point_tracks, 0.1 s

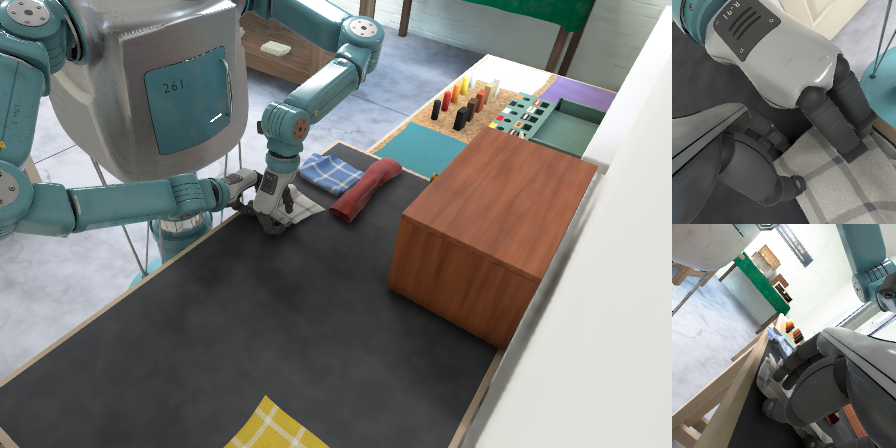R -174 -44 1029, 27 48 84, 52 -80 29, 23, tips 15 29 124, 21 66 126, 4 67 126. L -113 -16 999, 24 47 85, 54 -79 28, 24, tips 15 -27 124, 21 -66 125, 4 -67 125. Base. Camera 687, 6 -74 -67
0: (230.3, 171.8, 0.929)
1: (249.9, 210.6, 1.023)
2: (261.1, 195.2, 1.035)
3: (0.015, 0.029, 0.124)
4: (0.021, 0.066, 0.126)
5: (0.004, 0.067, 0.126)
10: (260.6, 185.4, 0.897)
11: (287.7, 207.3, 1.005)
12: (275.7, 223.8, 0.993)
13: (0.015, -0.027, 0.124)
14: (0.021, -0.066, 0.125)
15: (0.004, -0.067, 0.125)
base: (0.000, 0.000, 0.000)

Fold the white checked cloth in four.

0: (230.3, 171.8, 0.929)
1: (249.3, 211.4, 1.022)
2: (261.6, 194.4, 1.036)
3: (0.015, 0.024, 0.124)
10: (261.0, 184.6, 0.897)
11: (288.1, 206.6, 1.006)
12: (276.0, 223.1, 0.993)
